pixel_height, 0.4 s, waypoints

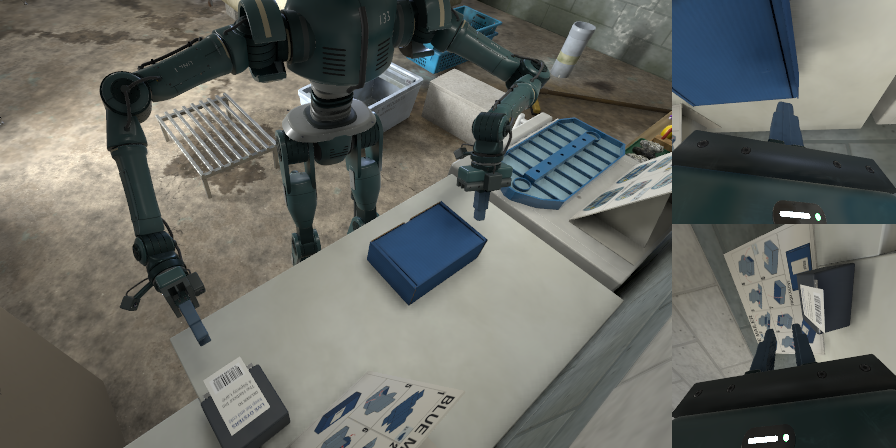R -214 653 277, 59 17 -79, -11 99 13, 24. L 375 660 595, 9 90 -42, 98 -1 19, 0. Base. Camera 802, 3 77 64, 100 -4 0

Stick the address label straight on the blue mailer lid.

R210348091494500496500 L479214142500500500501 B500500500
